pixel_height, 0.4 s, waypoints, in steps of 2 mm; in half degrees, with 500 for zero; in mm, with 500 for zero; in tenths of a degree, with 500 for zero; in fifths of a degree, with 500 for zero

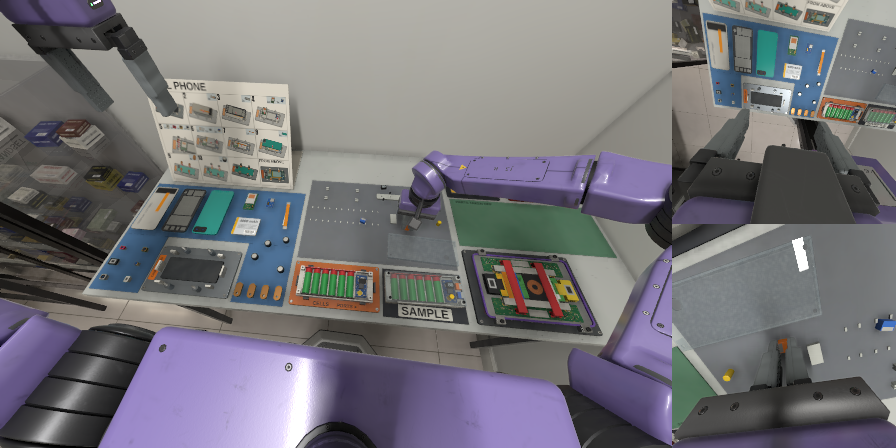R 212 560 349, 0 100 0, -98 0 22, 12. L -300 183 327, 0 100 0, 99 0 -12, 94. Base. Head 7 58. Camera 1382, 0 85 53, 100 0 0

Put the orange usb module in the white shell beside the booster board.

R408221429500498500488 L131100599 B500500500
